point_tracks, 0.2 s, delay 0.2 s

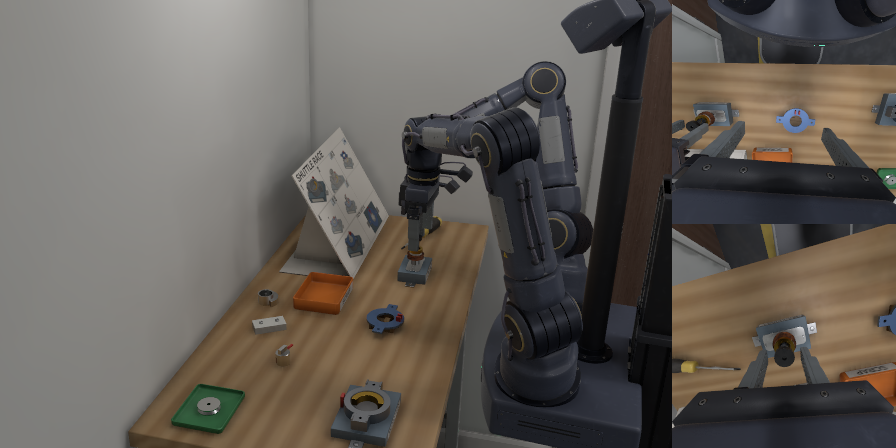R 199 28 1883, 1 92 40, -41 36 -83, 46. L 181 21 1638, 0 92 40, -34 38 -86, 110. Base. Camera 1737, 0 -92 -40
0: (417.5, 189.0, 1.835)
1: (420.0, 229.5, 1.911)
2: (411.2, 239.7, 1.856)
10: (421.9, 180.2, 1.589)
11: (411.8, 245.1, 1.582)
12: (427.0, 221.4, 1.693)
base: (0.000, 0.000, 0.000)

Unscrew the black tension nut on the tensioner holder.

0: (417.4, 189.0, 1.835)
1: (418.0, 231.7, 1.898)
2: (413.1, 237.4, 1.868)
